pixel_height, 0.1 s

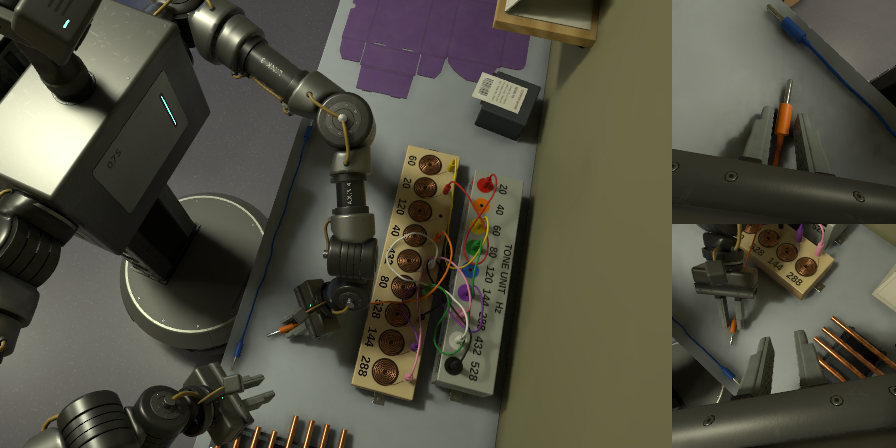R -121 920 63, 57 78 26, 59 -17 -79, 23. L -95 1122 203, -63 74 -24, -35 0 94, 22. Base. Camera 1138, 0 93 36, 100 0 0

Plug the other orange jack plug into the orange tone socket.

R260388217 L289326013500500500478 B500500500
